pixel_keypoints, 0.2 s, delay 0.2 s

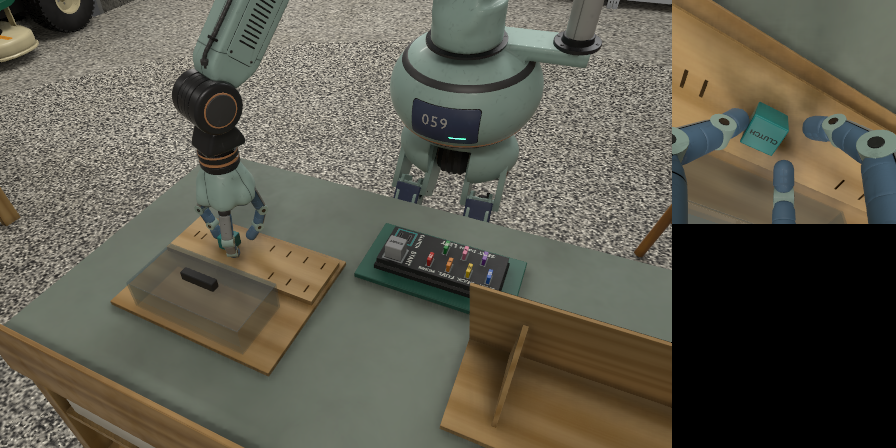R -168 24 845, 3 76 65, 89 28 -36, 45, tips 0 -39 147, 22 13 147, -24 14 147. Base. Camera 1354, -4 -76 -65

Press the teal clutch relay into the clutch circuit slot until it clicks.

R388433500388512498413527502t500501500i492495500m507496500 B500500500
